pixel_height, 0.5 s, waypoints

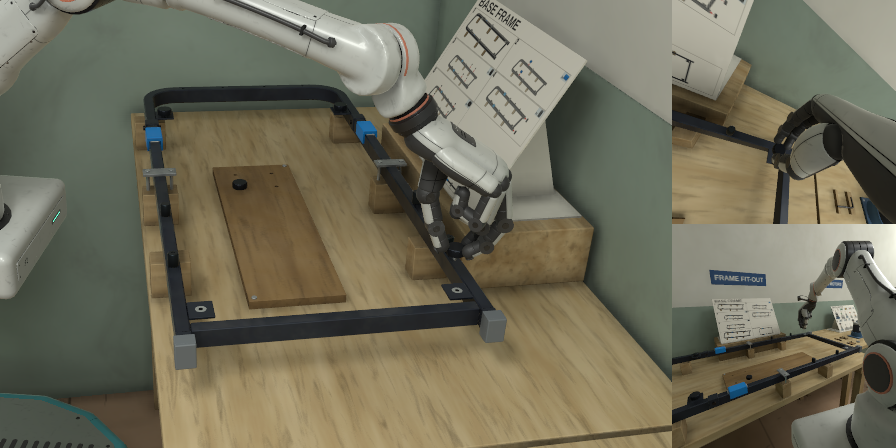R 202 606 1156, -1 100 0, 100 1 -3, 17, tips 21 47 177, 34 85 178, 9 85 177, -15 61 80, -31 59 72. Base. Camera 764, 3 45 89, 100 -6 0

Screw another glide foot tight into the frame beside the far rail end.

R463258139499500499485t501511497i499495498m500495498r500500500l501500500 B500500500
